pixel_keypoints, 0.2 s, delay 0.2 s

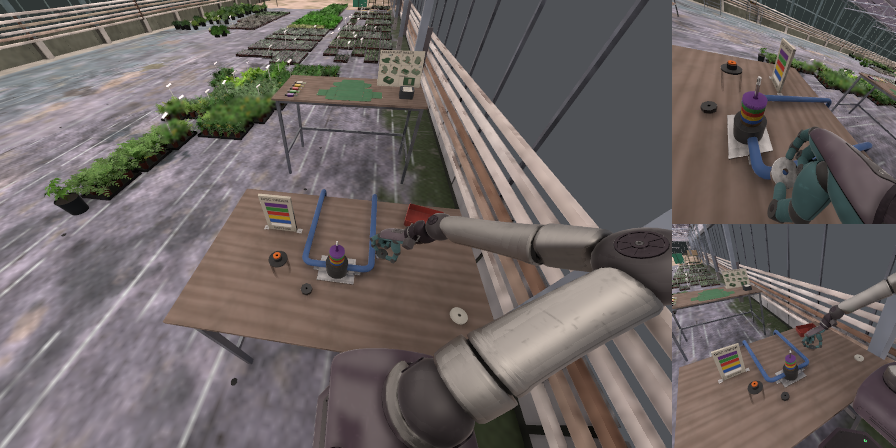R 159 110 789, -21 78 59, -68 -55 49, 21, tips 17 22 107, 17 71 108, 6 45 62, -10 43 56, -22 42 51. Base. Camera 778, 0 -66 -75

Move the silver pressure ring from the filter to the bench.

R570532580559569581554562573t500506498i500495498m500500501r500500500l500500500 B500500500
